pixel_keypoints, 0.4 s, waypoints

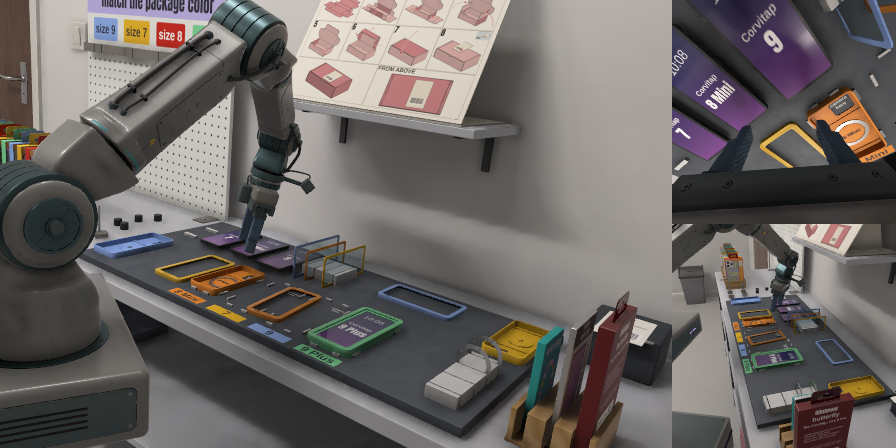R -183 34 1298, -31 93 19, 27 28 -92, 74. Base. Camera 1223, 9 -96 -26

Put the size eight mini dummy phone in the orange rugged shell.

R421430538409502540435520559 B500500500
